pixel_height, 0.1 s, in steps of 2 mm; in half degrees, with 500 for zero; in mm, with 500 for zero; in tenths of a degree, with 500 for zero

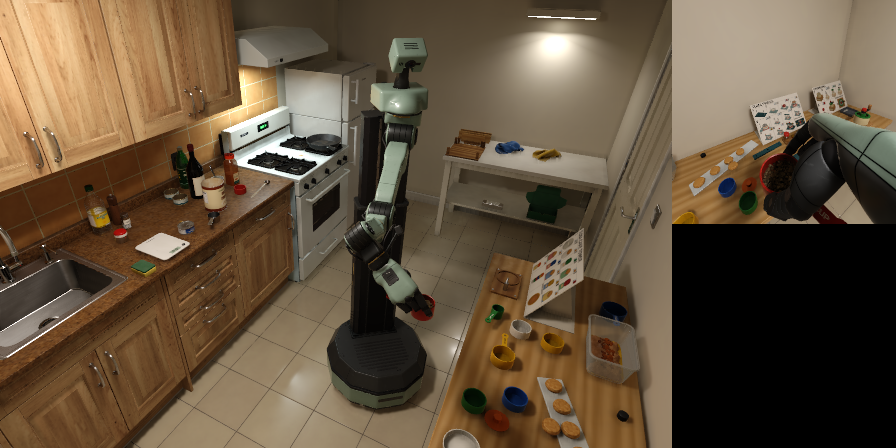R 252 789 879, 60 79 14, 23 0 -97, 40, tips 19 14 149, 20 93 150, 8 54 76, -14 51 68. Base. Camera 2085, 0 52 86, 100 -1 0

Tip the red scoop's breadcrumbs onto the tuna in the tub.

R422303648500500500485t502521497i502479497m500500500r500499501 B542500512
